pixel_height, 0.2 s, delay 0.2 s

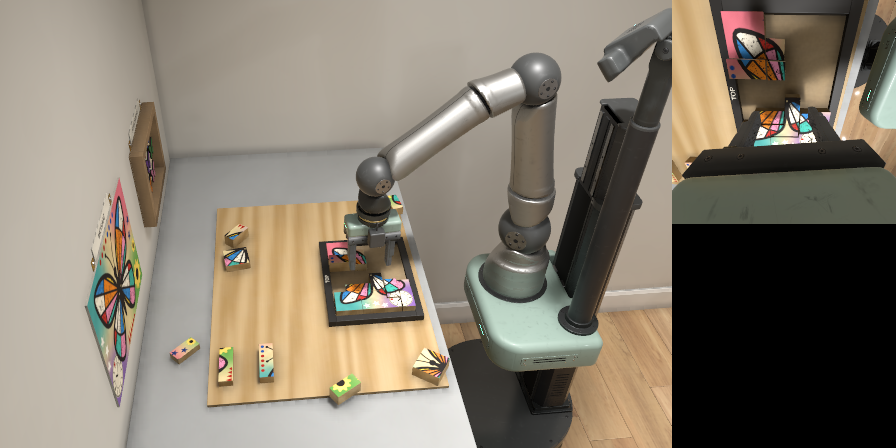R 81 982 1081, -1 100 1, 98 1 20, 68. Base. Camera 1066, 0 63 78, 100 -1 0

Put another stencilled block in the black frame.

R324244087500473500500 B500500500
